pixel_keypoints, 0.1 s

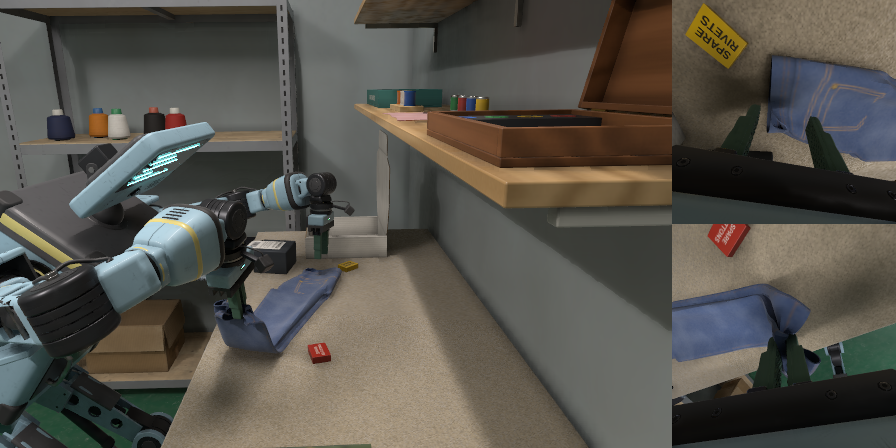R -194 174 983, 6 88 46, -27 46 -84, 8. L -45 87 1478, -1 98 18, -28 17 -94, 54. Base. Camera 561, -1 -96 -27

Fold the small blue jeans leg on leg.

R394552500405622497401632503 L485483500
